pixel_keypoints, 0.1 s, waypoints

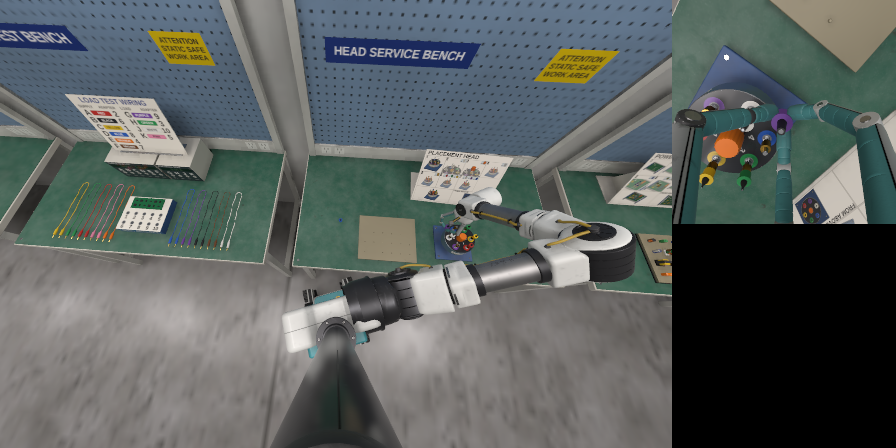R 528 13 1067, 0 34 94, -3 -94 34, 12, tips 0 -13 199, 9 5 199, -12 7 199. Base. Camera 1180, -1 -36 -93

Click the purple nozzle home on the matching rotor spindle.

R639514483625528487624523482t500507498i490495496m510493496 B501500500
